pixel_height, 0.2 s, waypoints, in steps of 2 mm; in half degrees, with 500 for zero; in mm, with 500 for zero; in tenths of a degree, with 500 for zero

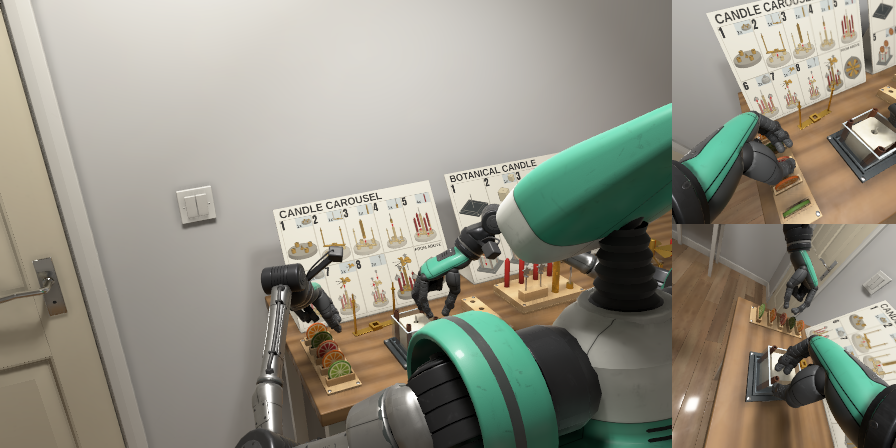R 156 594 1018, -7 100 -2, -99 -6 11, 19, tips 15 30 125, 25 62 127, 7 66 126, -10 42 61, -22 41 55. L -57 599 1006, 44 89 9, 23 -2 -97, 16, tips 15 -31 124, 24 -62 125, 6 -62 125, -10 -40 66, -21 -39 60. Base. Camera 1561, -3 35 93, 100 9 0

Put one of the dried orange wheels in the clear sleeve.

R439296496493508504507t500497499i499504499m500501499r500500502l500500502 L332328478496497519501t500500500i500500500m500500500r500500500l500500500 B500500500
